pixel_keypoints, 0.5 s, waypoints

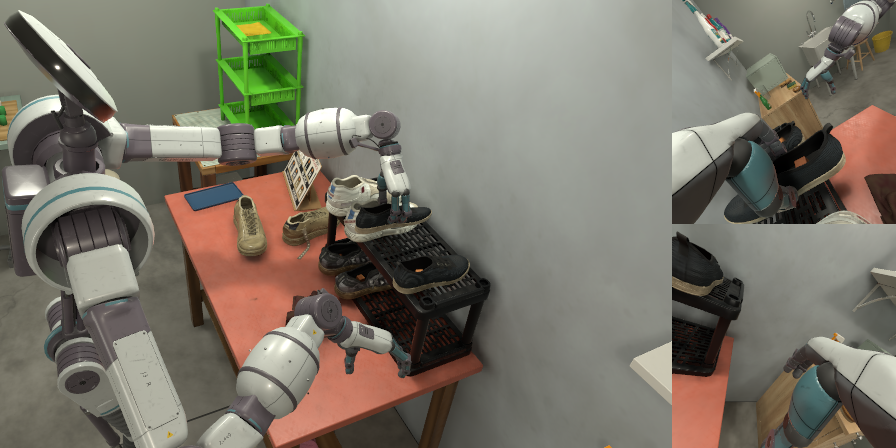R 98 357 1445, 10 79 60, 99 -5 -10, 108, tips 22 -7 153, 30 122 154, 6 122 154. L 154 -32 1686, -8 80 60, -45 -56 70, 39, tips 22 -27 153, 30 -84 154, 6 -87 154. Base. Camera 1399, 7 -79 -61

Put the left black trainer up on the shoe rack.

R535663500511713500565711500t500500500i500500500m500500500 L566450510557494507565507514t502479495i500514497m500506498 B500500500
